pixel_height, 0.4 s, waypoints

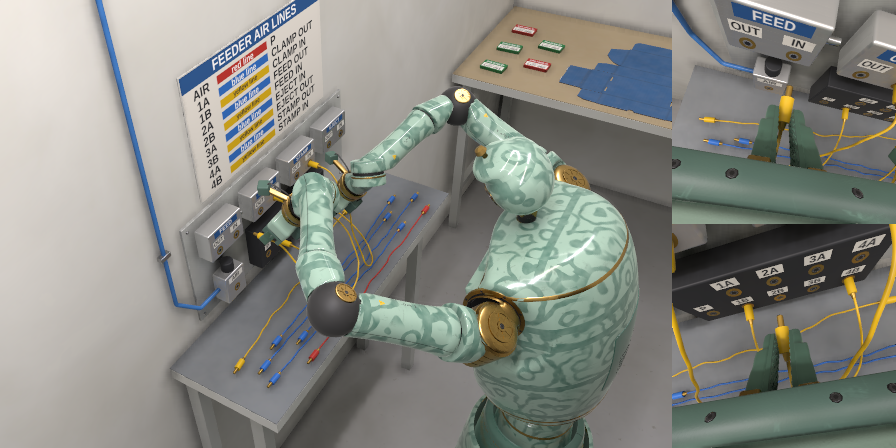R -58 1118 1337, -50 80 34, 54 -1 84, 13. L -173 1029 1148, -54 78 31, 49 -1 87, 13. Base. Camera 1311, -2 66 75, 100 3 0

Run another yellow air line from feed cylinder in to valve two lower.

R312227116502495504487 L258237264502502502487 B500500500
